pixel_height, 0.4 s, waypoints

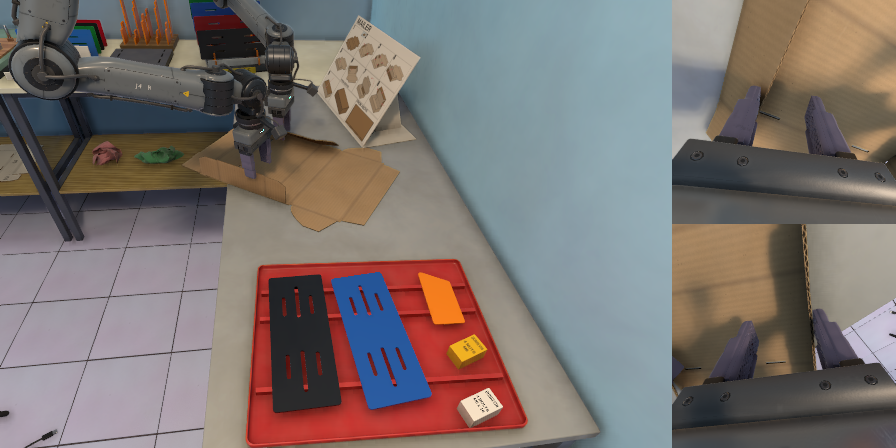R -169 586 885, 4 100 7, -43 8 -90, 60. L -128 602 1097, 0 100 0, -20 0 -98, 50. Base. Camera 657, 3 66 75, 100 -5 0

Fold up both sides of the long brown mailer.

R251176051492500505460 L281130052500500500501 B500500500
